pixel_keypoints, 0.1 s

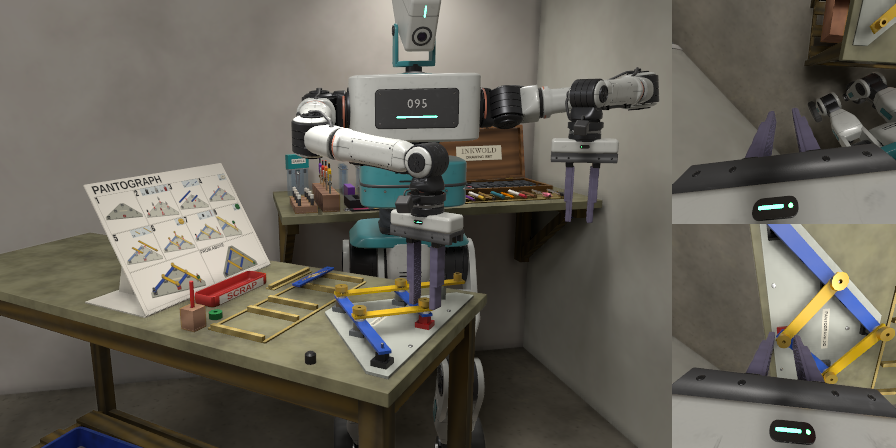R 166 140 1088, 2 98 22, -73 -13 67, 34. L 527 -17 1268, 2 98 22, -94 -6 33, 31. Base. Camera 435, -2 -98 -22

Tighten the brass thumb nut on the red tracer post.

R588517501601611510573609490 L744404500 B500500500
